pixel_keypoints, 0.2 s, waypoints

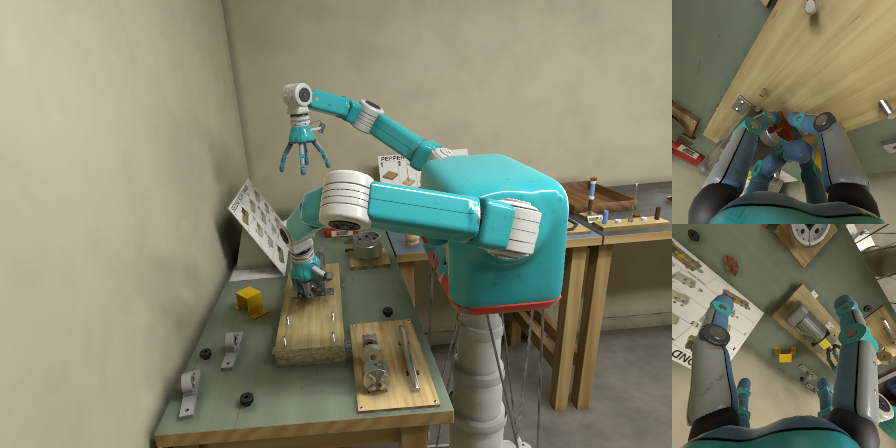R -97 -180 1314, 9 94 33, 0 34 -94, 126, tips 0 -73 123, 72 0 123, 0 72 123, -72 0 123. L -69 180 1144, 12 78 62, 2 62 -78, 0, tips 0 15 123, 13 0 126, 0 17 79, -12 0 126. Base. Camera 634, -8 -94 -33

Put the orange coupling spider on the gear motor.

R464355501470406501467420501m500500500r500500500 L466553494473605495473597495i484500492m500500500r515500492 B500500499
